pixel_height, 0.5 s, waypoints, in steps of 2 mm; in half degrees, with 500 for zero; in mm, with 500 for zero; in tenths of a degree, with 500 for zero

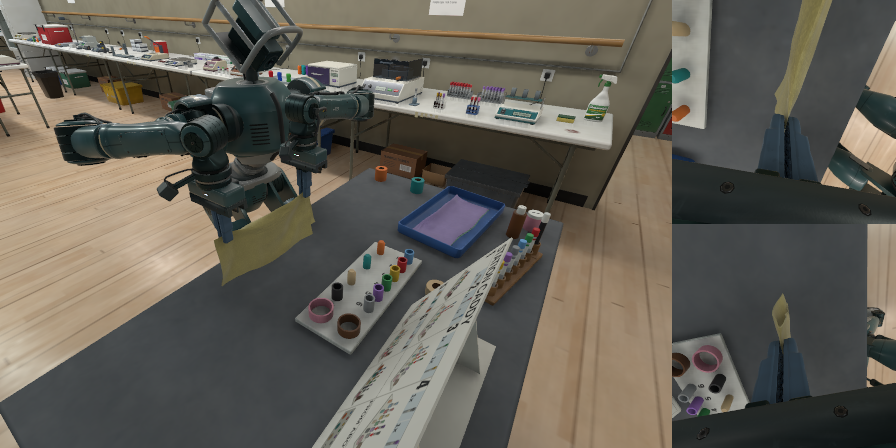R -223 400 568, 0 100 0, -83 0 56, 2. L -76 403 771, -1 100 0, -82 -1 57, 3. Base. Camera 1333, 1 55 84, 100 -1 0

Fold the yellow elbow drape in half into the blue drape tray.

R224234466500500500501 L304191465500500500502 B495575499
